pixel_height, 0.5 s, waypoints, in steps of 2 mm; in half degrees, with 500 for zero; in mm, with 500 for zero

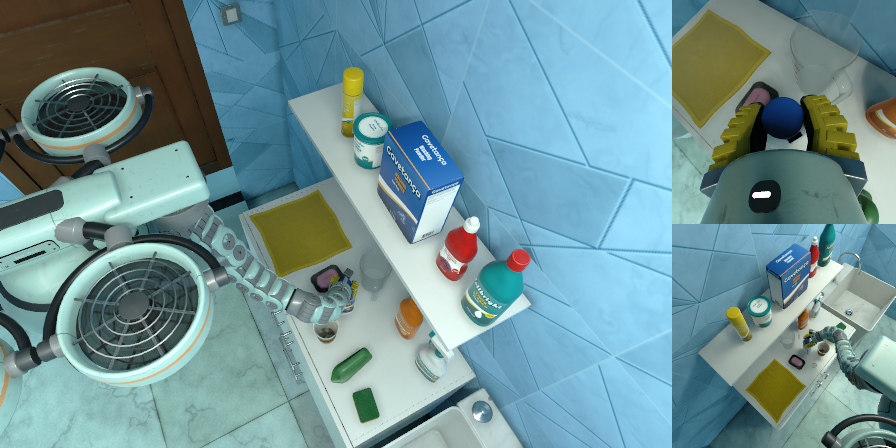R 45 1308 580, 22 67 71, 96 -1 -30, 37. Camera 2356, 1 85 53, 100 -1 0

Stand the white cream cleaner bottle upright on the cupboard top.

R344283524500500500525
